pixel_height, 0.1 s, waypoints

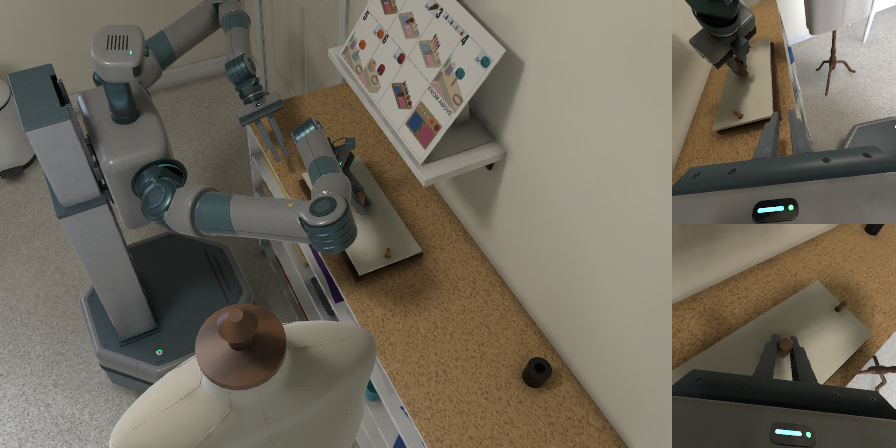R 116 1293 1060, 58 79 -22, -34 0 -94, 22. L -112 1268 1215, 45 63 -63, -88 21 -42, 18. Base. Camera 1357, 2 79 61, 100 -3 0

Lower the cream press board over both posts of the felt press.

R363208052501500500528 L281155089500500499500 B501500500
